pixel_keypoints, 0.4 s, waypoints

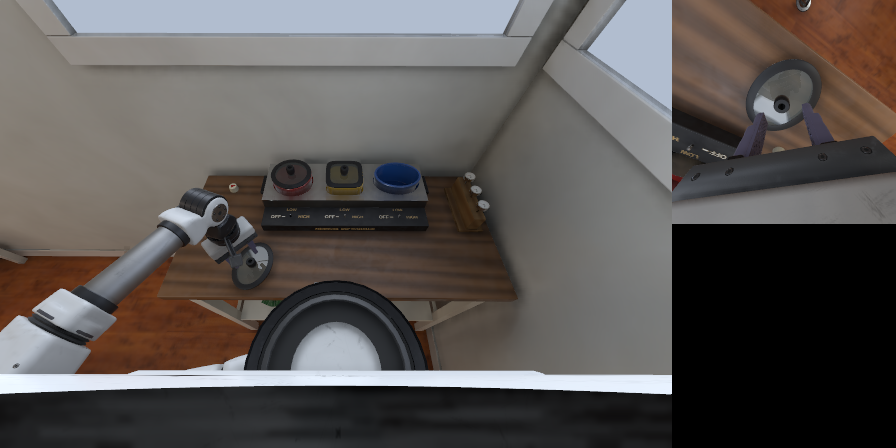R -254 90 628, 0 54 84, -71 59 -38, 50. Base. Head 0 57. Camera 1454, 0 -54 -84

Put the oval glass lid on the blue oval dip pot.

R399525574
